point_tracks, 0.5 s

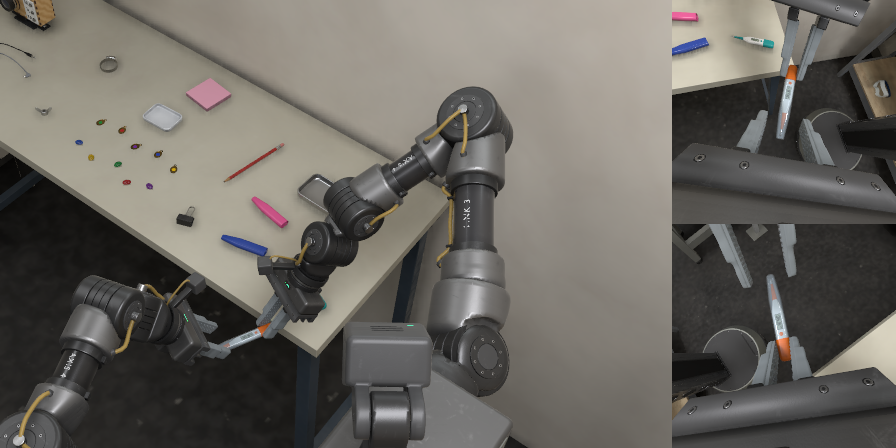R -122 181 1592, -54 71 46, -46 -71 54, 17. L -207 198 1543, 50 29 81, 47 70 -54, 46. Camera 2280, 5 -63 -78
0: (301.4, 279.1, 1.536)
1: (270.8, 333.1, 1.582)
2: (261.8, 317.0, 1.602)
10: (168.9, 324.6, 1.445)
11: (222.1, 353.7, 1.525)
12: (207.0, 324.0, 1.560)

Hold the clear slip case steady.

0: (301.6, 279.0, 1.537)
1: (268.9, 329.2, 1.587)
2: (264.1, 320.5, 1.598)
10: (186.5, 327.8, 1.477)
11: (235.9, 353.7, 1.560)
12: (223.1, 329.6, 1.590)
